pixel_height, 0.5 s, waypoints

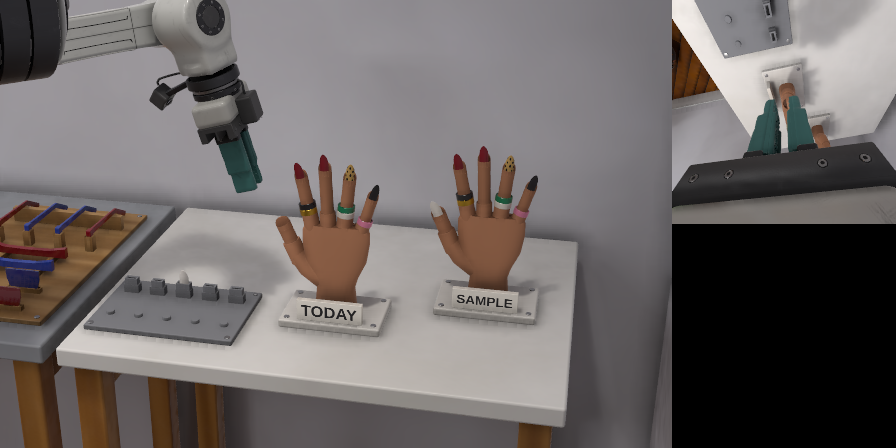R -120 524 1374, 28 96 -1, 22 -5 97, 14. Base. Camera 711, 0 39 92, 100 0 0

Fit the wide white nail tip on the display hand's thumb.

R185247075498500516500 B500500500
